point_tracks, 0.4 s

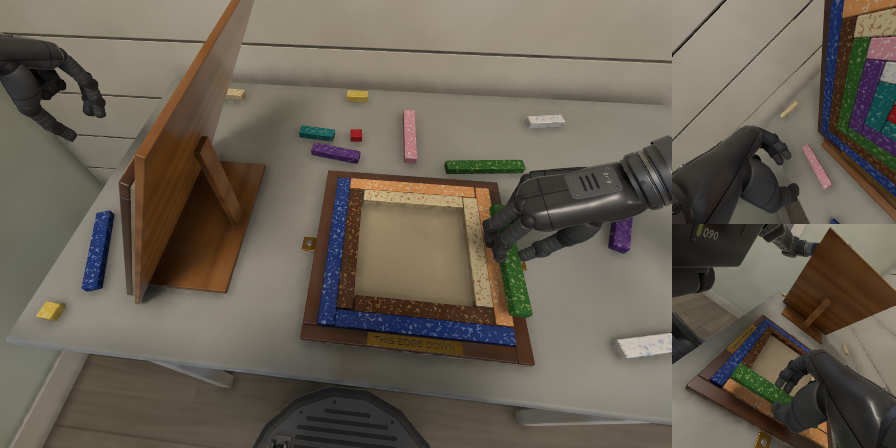R 228 35 410, -10 56 82, -99 -16 -1, 18, tips 15 30 124, 24 63 125, 6 64 125, -10 40 60, -21 40 54. L -355 -145 442, 2 54 84, -28 81 -51, 34, tips 15 -22 125, 24 -72 126, 6 -72 126, -10 -40 66, -21 -38 59. Base. Head 6 47. Camera 1241, -2 -54 -84
0: (581.8, 189.8, 0.312)
1: (527.5, 252.6, 0.410)
2: (498.5, 248.0, 0.410)
3: (0.015, 0.030, 0.124)
4: (0.024, 0.063, 0.125)
5: (0.006, 0.064, 0.125)
6: (-0.010, 0.040, 0.060)
7: (-0.021, 0.040, 0.054)
10: (-0.4, 26.6, 0.341)
11: (64.1, 131.3, 0.428)
12: (91.2, 105.8, 0.456)
13: (0.015, -0.022, 0.125)
14: (0.024, -0.072, 0.126)
15: (0.006, -0.072, 0.126)
16: (-0.010, -0.040, 0.066)
17: (-0.021, -0.038, 0.059)
base: (0.000, 0.000, 0.000)
head: (0.106, 0.821)

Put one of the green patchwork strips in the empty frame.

0: (479.2, 168.4, 0.328)
1: (432.0, 233.8, 0.424)
2: (416.0, 229.6, 0.421)
3: (0.016, 0.042, 0.121)
4: (0.023, 0.057, 0.123)
5: (0.006, 0.059, 0.123)
6: (-0.010, 0.041, 0.057)
7: (-0.021, 0.041, 0.052)
10: (-0.2, 26.7, 0.341)
11: (64.2, 131.3, 0.429)
12: (91.3, 105.9, 0.456)
17: (-0.021, -0.039, 0.059)
